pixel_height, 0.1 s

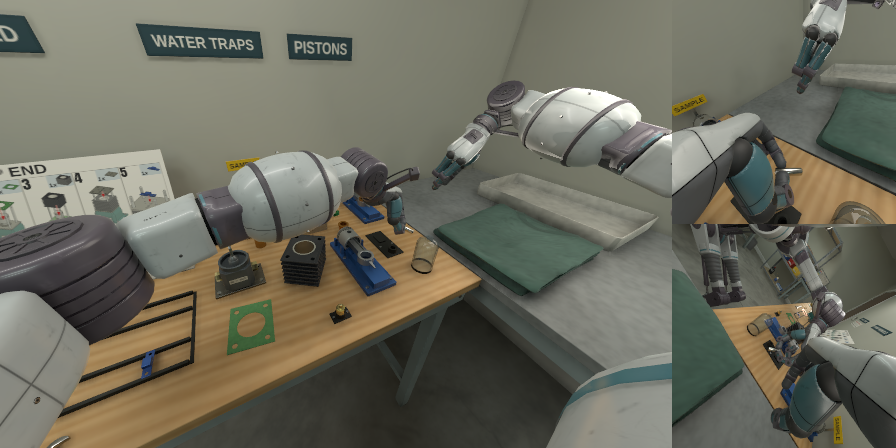R 324 275 653, -27 93 25, -76 -4 -65, 20, tips 22 30 153, 23 86 155, 8 54 93. L 187 366 536, 39 91 -12, -24 -3 -97, 0, tips 24 -43 133, 27 -69 135, 9 -55 85. Base. Camera 416, 0 55 84, 100 0 0

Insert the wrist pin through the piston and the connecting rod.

R441181141500500500501t500500500i500500500m500500500 L396224062506506516500t500498499i500502499m500500499 B500500500
